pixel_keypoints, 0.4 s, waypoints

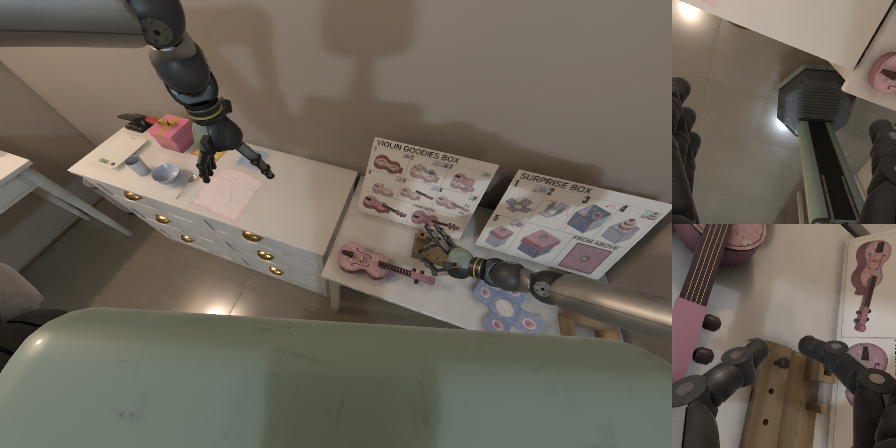R 305 104 754, -57 -12 81, 5 -99 -10, 22, tips 0 -21 145, 23 99 132, 0 19 146, -23 103 129. L -238 -126 545, 0 51 86, 100 5 -3, 126, tips 0 76 145, 23 -74 147, 0 -74 147, -23 -74 147. Base. Camera 798, 0 -51 -86

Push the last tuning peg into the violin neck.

R627545575588539534590527549t500500500i500505495m500500500r500500500 L380357500 B500500500
